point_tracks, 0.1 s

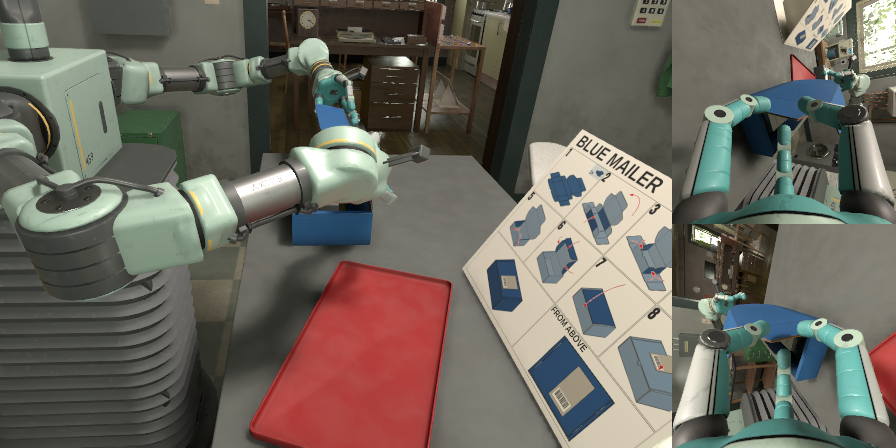R 55 -83 786, 20 -6 98, -26 96 11, 36, tips 0 -27 146, 23 13 146, -23 13 146. L 24 -251 1098, 35 76 -54, 32 -64 -70, 36, tips 0 27 146, 23 -13 146, -22 -13 146. Base. Camera 1308, 4 -88 -47
0: (356.9, 169.8, 0.669)
1: (372.6, 156.6, 0.783)
2: (363.4, 189.6, 0.789)
3: (0.000, -0.027, 0.146)
4: (0.023, 0.013, 0.146)
5: (-0.023, 0.013, 0.146)
10: (327.7, 83.7, 1.163)
11: (349.6, 104.9, 1.078)
12: (341.5, 124.4, 1.117)
13: (0.000, 0.027, 0.146)
14: (0.023, -0.013, 0.146)
15: (-0.022, -0.013, 0.146)
base: (0.000, 0.000, 0.000)

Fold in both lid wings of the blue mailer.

0: (355.5, 165.6, 0.690)
1: (371.1, 152.8, 0.804)
2: (361.9, 186.0, 0.810)
3: (0.000, -0.028, 0.147)
4: (0.024, 0.014, 0.147)
5: (-0.024, 0.014, 0.147)
10: (327.7, 87.0, 1.143)
11: (350.2, 108.5, 1.057)
12: (341.6, 128.8, 1.097)
13: (0.000, 0.027, 0.147)
14: (0.024, -0.014, 0.147)
15: (-0.023, -0.014, 0.147)
